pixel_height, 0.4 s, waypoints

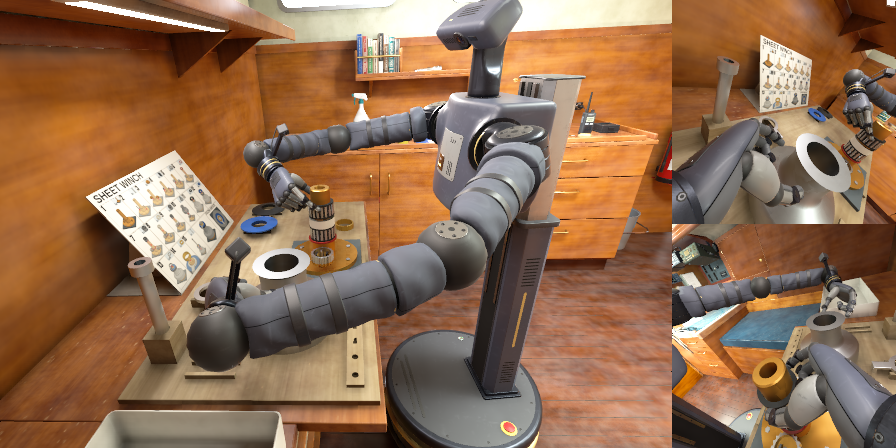R -62 327 814, 80 60 -3, -4 -1 -100, 41, tips 16 8 125, 15 83 126, 7 45 63, -10 43 56, -22 42 51. L -158 367 515, 41 47 78, 89 -1 -46, 44, tips 15 -6 125, 15 -87 126, 6 -43 74, -10 -40 66, -21 -40 59. Base. Camera 510, -2 43 90, 100 4 0

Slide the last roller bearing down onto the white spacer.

R316204179500500500485t500507500i500493500m500500500r500500500l500500500 L257287144500500500499t500501500i500500500m500500500r500500500l500500500 B500500500
